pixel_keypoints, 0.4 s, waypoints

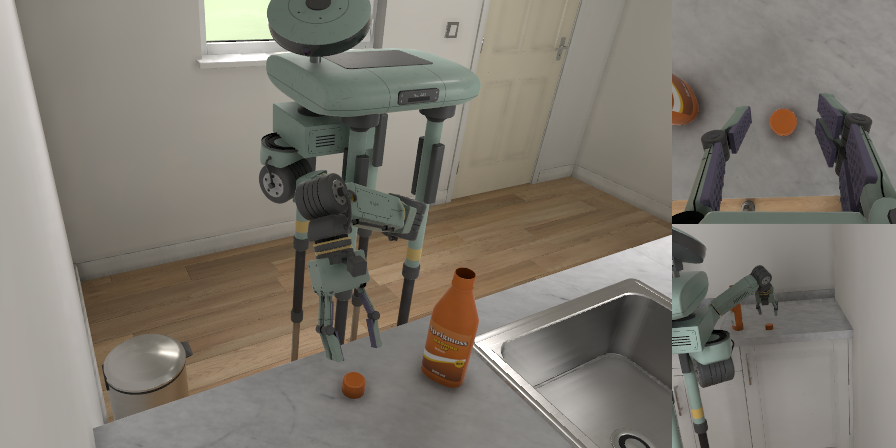R 30 195 842, 22 98 -4, -89 18 -42, 64. Camera 679, 7 -87 -49

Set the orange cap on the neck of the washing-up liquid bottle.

R502621535534716532496735538
